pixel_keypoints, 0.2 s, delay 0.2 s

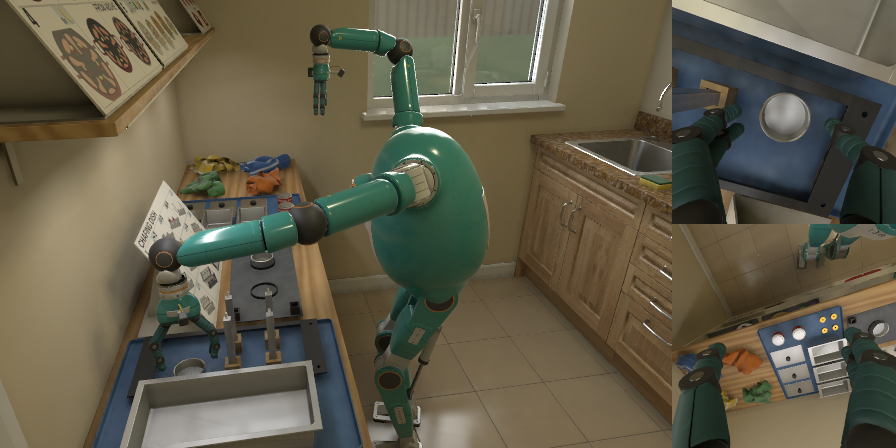R -50 -419 1713, 1 90 44, -10 43 -90, 126, tips 0 -75 146, 12 74 147, -12 74 147. L -323 290 1050, 11 97 23, -91 19 -36, 92, tips 0 55 146, 12 -54 146, -12 -53 147. Base. Camera 775, -1 -90 -43

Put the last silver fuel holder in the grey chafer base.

R484271500 L343638512325724511380701513t500500500i500499501m500500500
